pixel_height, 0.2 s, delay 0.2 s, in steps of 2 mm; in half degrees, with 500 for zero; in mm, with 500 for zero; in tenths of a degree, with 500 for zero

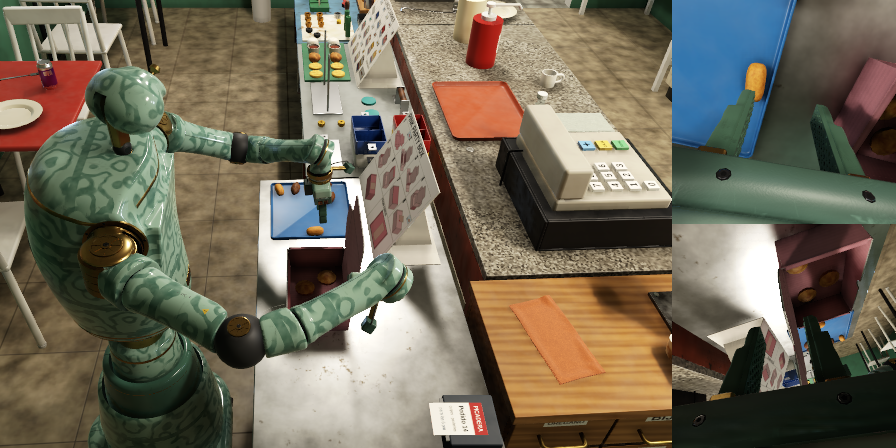R 97 981 903, -12 82 56, -99 -11 -5, 35. L -6 1112 1331, 5 100 0, 15 -1 -99, 51. Base. Camera 2045, 2 66 76, 100 -3 0

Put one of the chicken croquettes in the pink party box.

R365293532 L317205466499502512494 B500500500
